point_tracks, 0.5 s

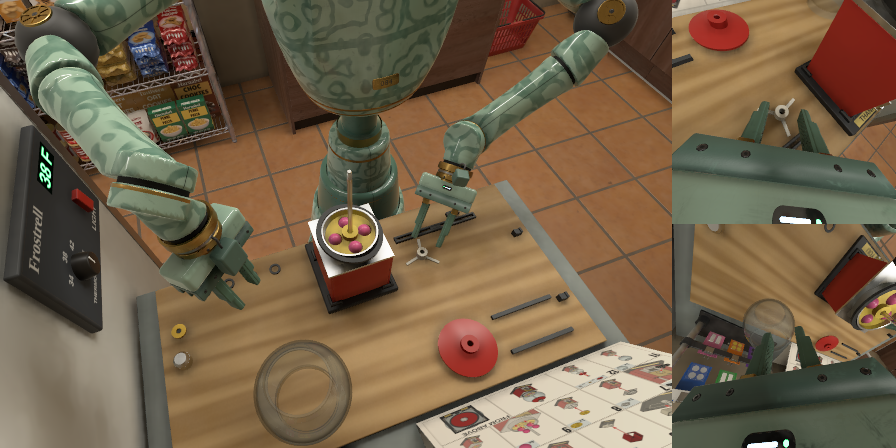R -131 92 579, 28 62 73, 44 -76 48, 31. L 190 26 846, -33 92 19, -89 -37 27, 41. Base. Camera 792, -4 -55 -84
0: (197.6, 237.3, 0.491)
1: (232.1, 303.4, 0.567)
2: (251.7, 273.3, 0.591)
10: (449.5, 180.6, 0.823)
11: (413.2, 230.0, 0.854)
12: (441.2, 241.3, 0.838)
base: (0.000, 0.000, 0.000)

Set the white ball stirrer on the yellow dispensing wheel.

0: (197.7, 237.4, 0.491)
1: (232.1, 303.4, 0.567)
2: (251.7, 273.4, 0.591)
10: (444.2, 195.0, 0.840)
11: (408.9, 243.1, 0.871)
12: (436.4, 254.4, 0.854)
